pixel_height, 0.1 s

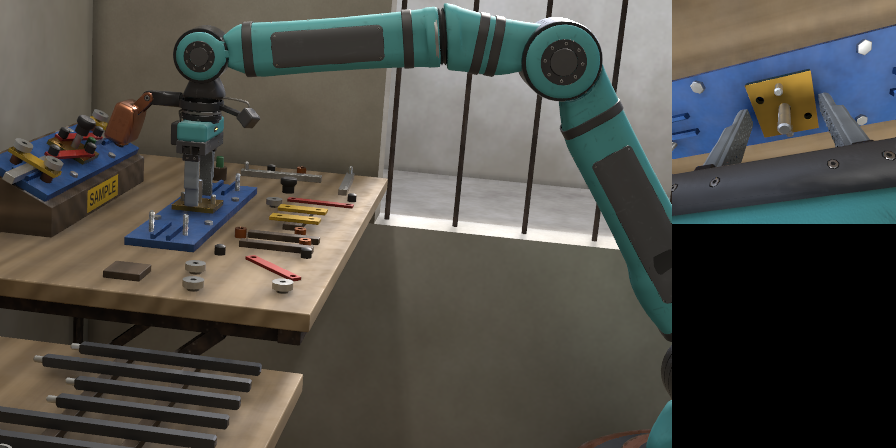R -193 408 1759, 0 100 0, -16 0 -99, 73. Camera 447, 2 24 97, 100 -7 0

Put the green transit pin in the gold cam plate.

R201162085500500500500
